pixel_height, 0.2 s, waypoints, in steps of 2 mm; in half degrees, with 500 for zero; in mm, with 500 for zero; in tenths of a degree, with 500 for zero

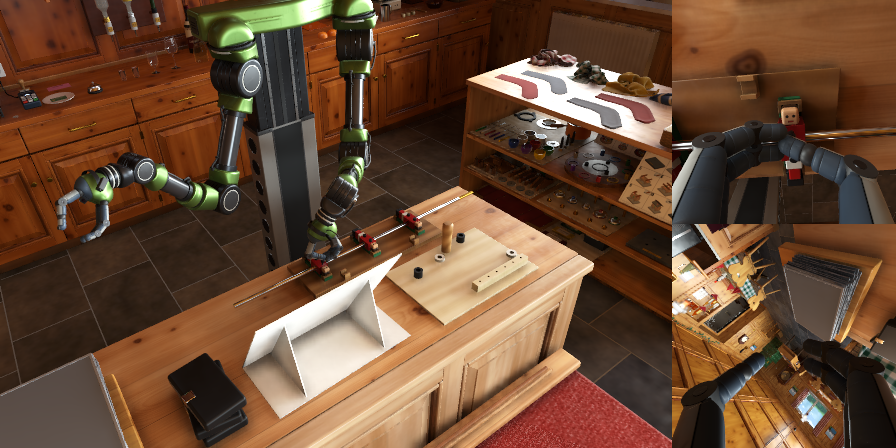R -647 683 984, -20 42 -89, 60 77 22, 41, tips 0 -30 145, 12 29 147, -12 29 147. L -94 1024 1249, 0 100 0, -91 0 -41, 0, tips 0 4 127, 12 -6 130, -12 -6 130. Base. Camera 1967, -3 58 81, 100 6 0

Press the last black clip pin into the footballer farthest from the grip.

R074229642500500500499t500500501i500500501m500500501 L323257475500500500500t500501501i500500501m500500501 B500500500
